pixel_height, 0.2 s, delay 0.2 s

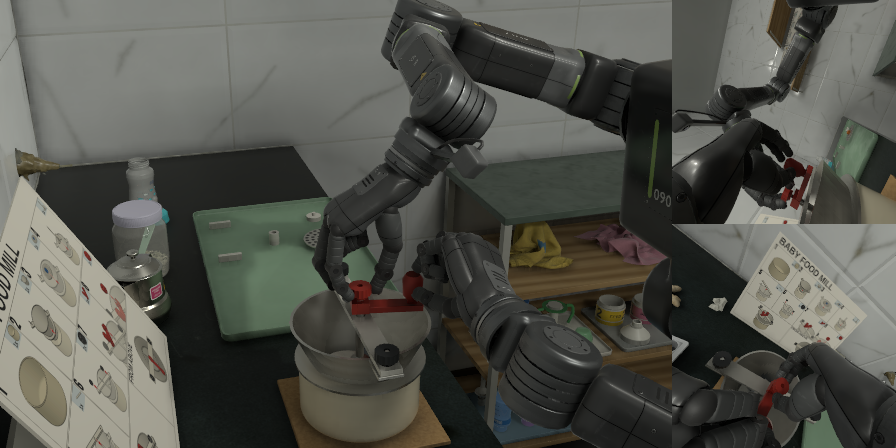R 25 414 752, 0 100 -1, -98 0 -21, 19, tips 15 31 124, 23 64 125, 6 64 124, -10 42 56, -22 42 51. L 96 405 744, -61 44 66, -22 71 -67, 14, tips 15 -33 124, 23 -61 125, 6 -61 125, -10 -40 65, -21 -39 59. Base. Camera 589, 0 41 91, 100 1 0

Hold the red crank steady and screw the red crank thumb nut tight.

R360284176501603500485t501511497i499495499m500495498r500500500l501499501 L425280184500500500499t501500500i500500500m500500500r500500500l500500501 B500500500
